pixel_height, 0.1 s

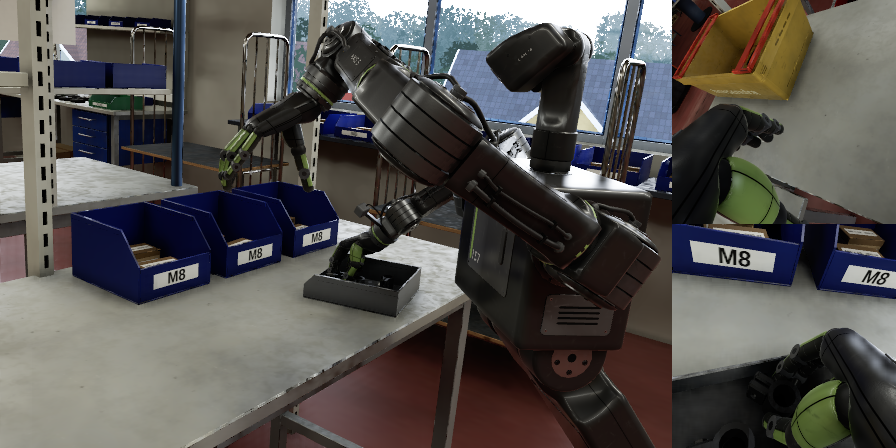R 48 504 1455, -34 92 -21, -52 0 86, 23, tips 15 27 124, 24 64 125, 6 66 125, -10 43 56, -22 42 51. L -85 183 929, 0 100 0, 99 0 15, 96, tips 15 12 123, 21 -106 124, 4 -106 125, -13 -107 122, -28 -104 102. Camera 528, 2 25 97, 100 -8 0

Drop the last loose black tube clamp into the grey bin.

R338277024500500500502t500498500i500502500m500502500r500499500l500500500 L267181345500500500500
